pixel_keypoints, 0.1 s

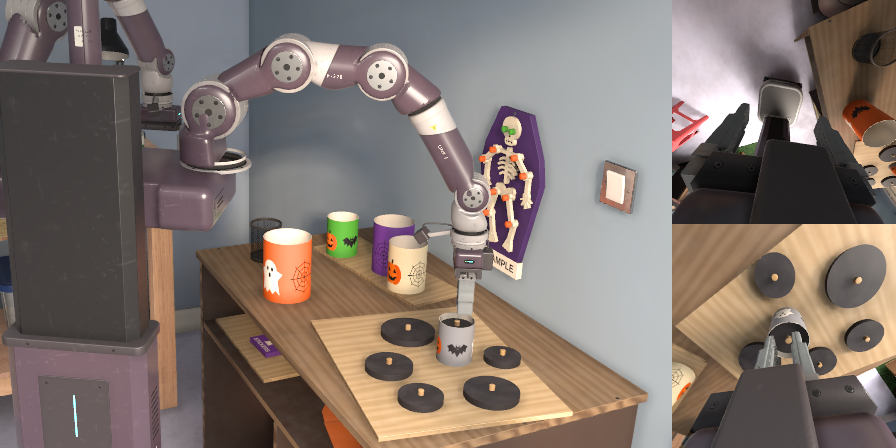R 244 154 1664, -1 94 33, -9 33 -94, 23. L -401 -147 1994, -3 94 33, 99 6 -8, 94. Base. Camera 807, 3 -94 -33

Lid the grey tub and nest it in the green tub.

R647534503646615503648629503 L322325500 B500500500
